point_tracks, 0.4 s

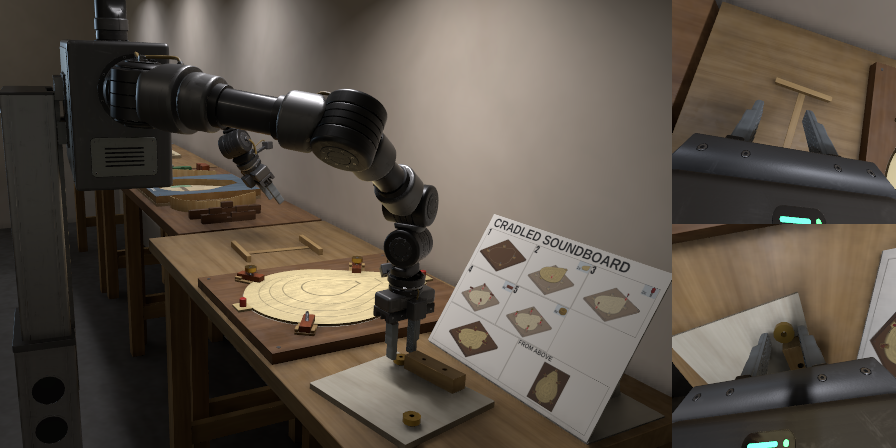R 125 239 1268, -4 97 26, 83 -12 55, 38. L -184 -80 1995, 49 71 51, 52 23 -82, 56. Base. Camera 593, 4 -97 -26
0: (404.5, 289.4, 1.237)
1: (388.6, 352.0, 1.252)
2: (412.2, 345.3, 1.284)
10: (251.4, 166.1, 1.934)
11: (279.3, 198.8, 1.964)
12: (268.1, 193.7, 2.026)
base: (0.000, 0.000, 0.000)

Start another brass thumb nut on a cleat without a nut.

0: (404.0, 297.0, 1.241)
1: (388.3, 359.3, 1.256)
2: (411.7, 352.4, 1.288)
10: (251.5, 166.2, 1.934)
11: (279.3, 198.8, 1.964)
12: (268.2, 193.7, 2.026)
